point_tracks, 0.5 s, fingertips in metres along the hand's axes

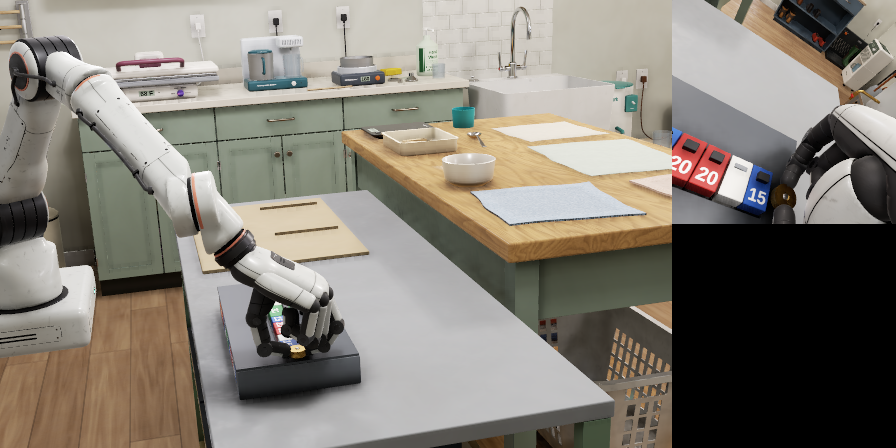R -58 206 1306, 4 96 28, 100 -5 2, 6, tips 21 46 154, 26 85 156, 9 62 91, -14 59 80, -31 59 73. Base. Camera 605, -5 -96 -27
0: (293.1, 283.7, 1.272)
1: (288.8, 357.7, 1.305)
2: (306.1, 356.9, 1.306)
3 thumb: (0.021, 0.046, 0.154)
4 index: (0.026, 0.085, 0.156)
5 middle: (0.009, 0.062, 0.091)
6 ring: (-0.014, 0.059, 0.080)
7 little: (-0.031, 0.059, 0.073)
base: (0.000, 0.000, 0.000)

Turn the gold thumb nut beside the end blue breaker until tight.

0: (292.5, 283.6, 1.273)
1: (290.6, 357.2, 1.307)
2: (303.4, 357.3, 1.304)
3 thumb: (0.029, 0.064, 0.146)
4 index: (0.029, 0.069, 0.148)
5 middle: (0.009, 0.064, 0.089)
6 ring: (-0.014, 0.060, 0.080)
7 little: (-0.031, 0.060, 0.072)
